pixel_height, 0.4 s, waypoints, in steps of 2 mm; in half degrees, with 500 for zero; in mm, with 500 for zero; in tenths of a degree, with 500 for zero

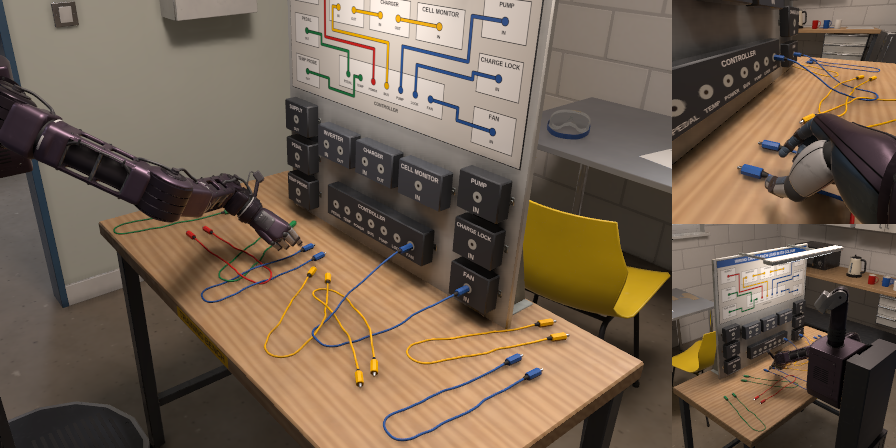R -101 721 1354, 45 77 46, 66 6 -75, 15, tips 12 20 104, 13 59 105, 5 36 62, -8 34 55, -18 33 50. Base. Camera 1568, 0 45 89, 100 0 0

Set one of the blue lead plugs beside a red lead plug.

R304247405495493495499t500499500i500499500m500500500l500500499 B500500500
